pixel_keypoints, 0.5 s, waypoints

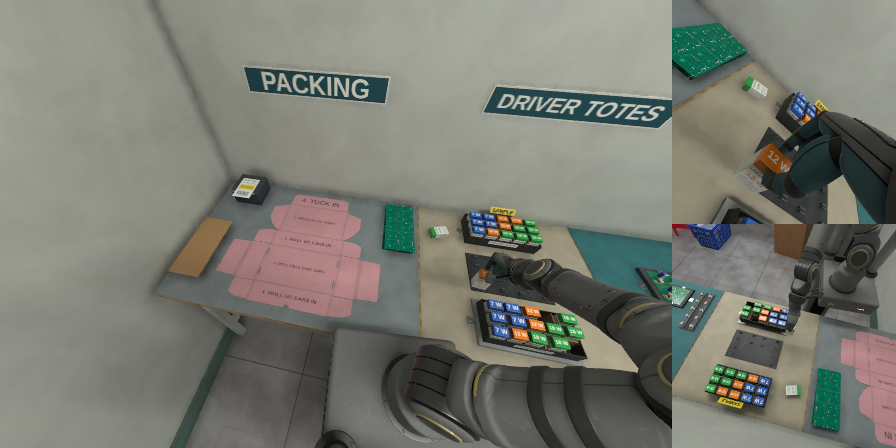R 436 144 665, 0 62 78, 31 -74 59, 13, tips 13 21 104, 13 56 106, 6 37 60. Base. Camera 753, 0 -62 -78

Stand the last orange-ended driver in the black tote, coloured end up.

R676540499651579503651568496t500502500i500498499m500500500 B464432500
